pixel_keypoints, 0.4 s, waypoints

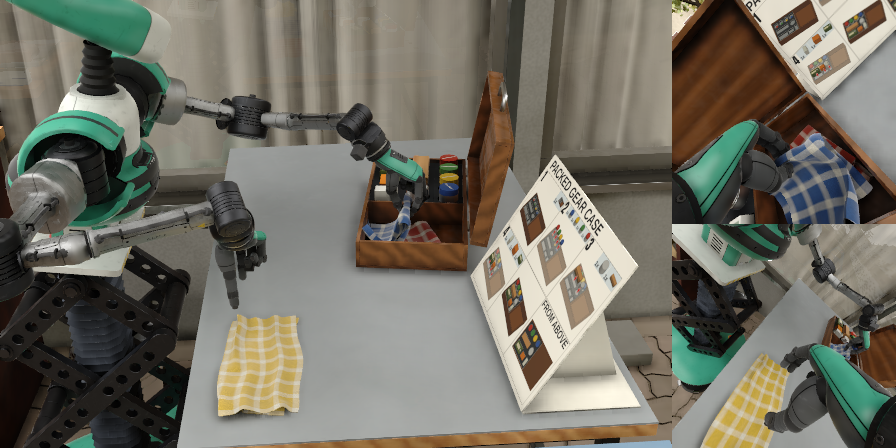R -166 104 1372, 4 89 46, -5 -46 89, 69, tips 15 5 125, 24 89 125, 6 89 125, -10 40 66, -21 39 59. L 150 -30 1772, 6 89 46, -99 -1 14, 0, tips 15 -40 123, 23 -56 124, 7 -55 125, -10 -43 56, -22 -42 51. Base. Camera 1702, -3 -89 -46

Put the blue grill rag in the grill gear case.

R392496500398614498401570501t500500500i500500500m500499500r500500500l500500499 L579411502576487502582488503t501492497i500504499m499506497r500500500l501500500 B500500500
